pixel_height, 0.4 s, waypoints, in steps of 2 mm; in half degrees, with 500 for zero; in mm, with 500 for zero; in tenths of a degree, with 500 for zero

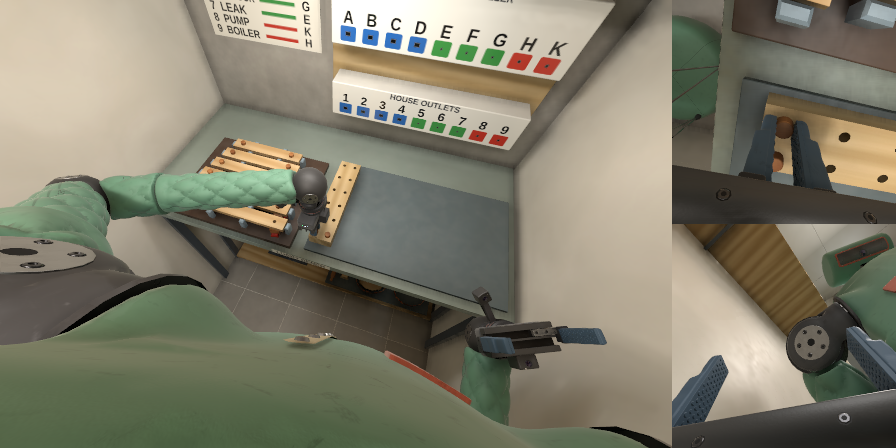R 303 411 58, -11 -98 -17, -99 12 -8, 110. L -64 717 421, 0 100 0, 32 0 95, 16. Base. Camera 1631, 0 85 52, 100 0 0

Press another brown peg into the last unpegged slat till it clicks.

R549340610 L314226464500500499484 B500500500
